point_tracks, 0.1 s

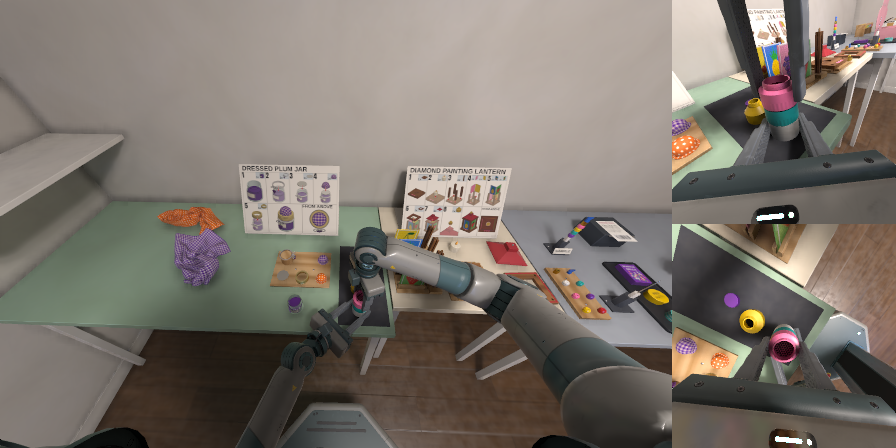R 81 233 705, 0 71 71, 31 67 -67, 53. L 79 280 750, 68 -25 69, 70 51 -51, 50. Base. Camera 748, 0 -71 -71
0: (364.1, 276.7, 0.620)
1: (356.2, 287.1, 0.729)
2: (365.3, 307.9, 0.680)
10: (334.3, 327.1, 0.668)
11: (366.8, 314.1, 0.732)
12: (351.0, 299.5, 0.768)
base: (0.000, 0.000, 0.000)

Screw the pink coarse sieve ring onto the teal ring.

0: (364.2, 277.2, 0.620)
1: (355.5, 285.3, 0.735)
2: (366.4, 310.5, 0.676)
10: (334.2, 327.2, 0.667)
11: (365.7, 313.1, 0.734)
12: (352.0, 300.4, 0.765)
